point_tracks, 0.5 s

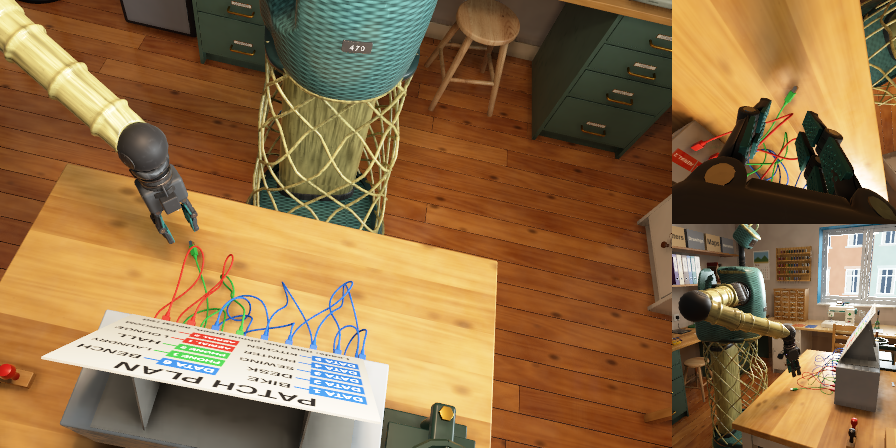R -339 1 1125, 3 60 80, 83 -46 32, 44. Base. Camera 1146, 12 -49 -86
0: (160.3, 186.8, 1.029)
1: (163.1, 230.6, 1.115)
2: (190.7, 216.8, 1.135)
base: (0.000, 0.000, 0.000)

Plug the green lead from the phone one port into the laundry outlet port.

0: (179.8, 207.7, 1.063)
1: (169.6, 232.5, 1.163)
2: (197.1, 221.6, 1.184)
